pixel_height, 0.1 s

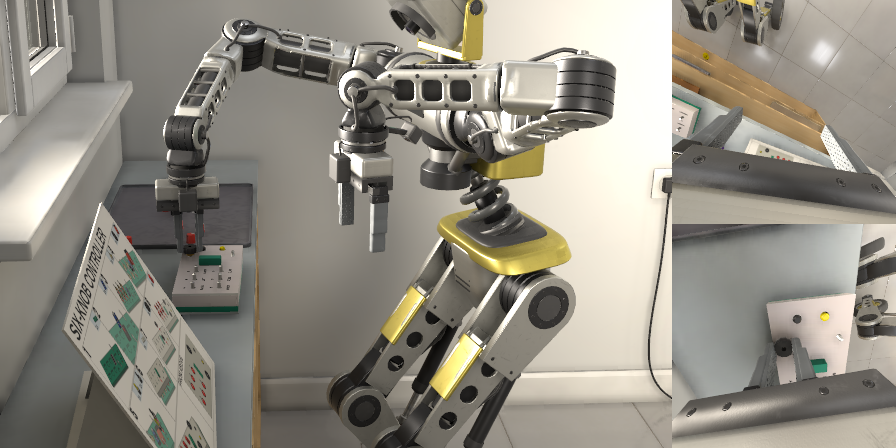R -261 647 1734, 0 100 0, 99 0 17, 23. L 41 487 1374, 0 100 0, 34 0 -94, 110. Base. Camera 710, 0 33 94, 100 -1 0

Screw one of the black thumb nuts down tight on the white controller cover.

R189244062501506501478 L360228223 B500500500
